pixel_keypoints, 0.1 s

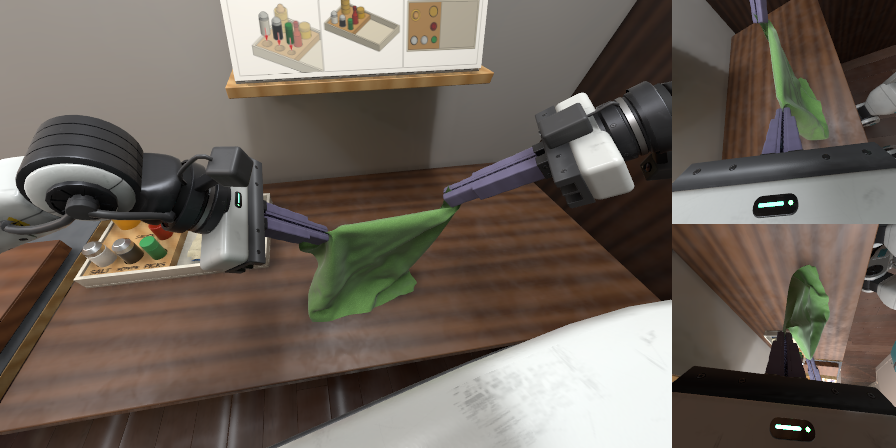R 184 -45 377, -61 29 74, -29 78 -55, 2. L -29 17 381, 61 22 76, 15 91 -38, 2. Base. Head -19 49. Camera 1303, 0 -66 -75

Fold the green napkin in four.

R696404572609450555609462564 L420483562481519555479505549 B500500500 E501500
